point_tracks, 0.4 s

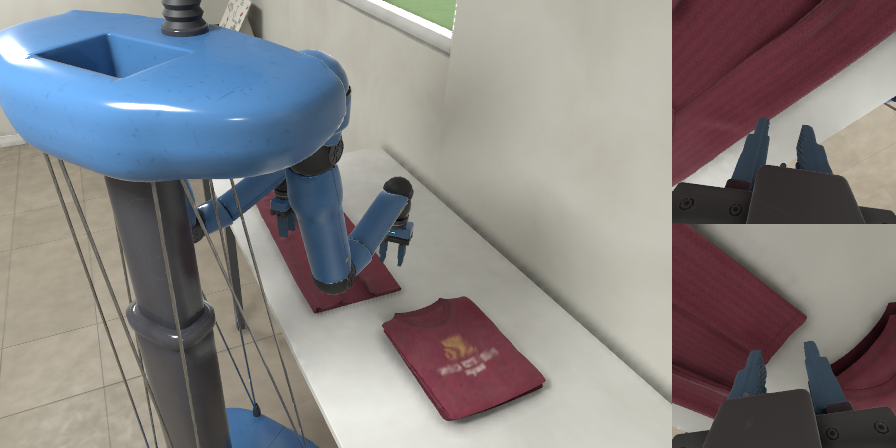R 158 98 1523, -2 82 57, 94 21 -28, 40. L -148 17 1623, -2 83 56, -45 50 -74, 30. Base. Camera 1050, 2 -83 -56
0: (394.1, 222.5, 1.455)
1: (380.6, 255.0, 1.531)
2: (401.1, 259.8, 1.515)
10: (284.7, 194.7, 1.555)
11: (281.7, 232.8, 1.604)
12: (290.2, 224.5, 1.641)
base: (0.000, 0.000, 0.000)

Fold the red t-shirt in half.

0: (394.5, 225.7, 1.464)
1: (382.4, 256.6, 1.545)
2: (401.1, 263.8, 1.519)
10: (291.2, 210.8, 1.510)
11: (289.8, 250.4, 1.556)
12: (295.1, 239.8, 1.599)
